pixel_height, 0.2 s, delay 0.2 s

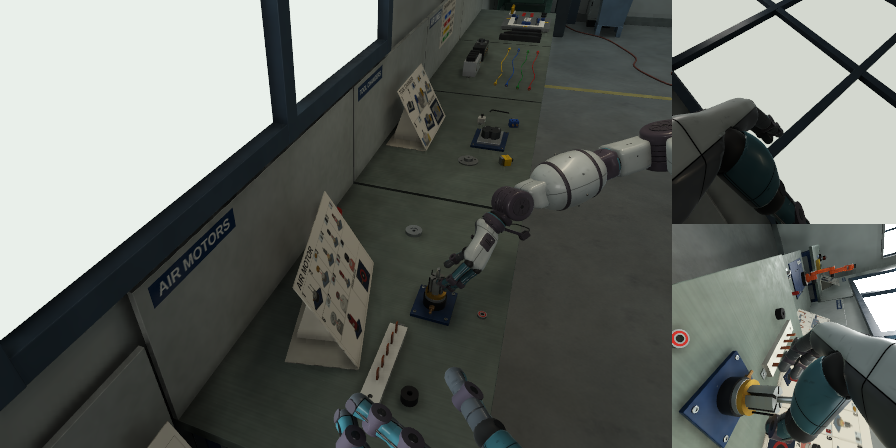R 284 873 997, -63 75 22, -33 0 -94, 67, tips 21 15 153, 34 102 155, 9 102 154. L 65 402 280, -51 -17 84, 75 39 53, 119, tips 21 14 152, 30 -130 154, 6 -130 154. Base. Camera 1003, -1 58 82, 100 2 0

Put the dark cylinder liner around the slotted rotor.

R460260157498493492506t500497500i500502500m500503500 L412398601 B500500500
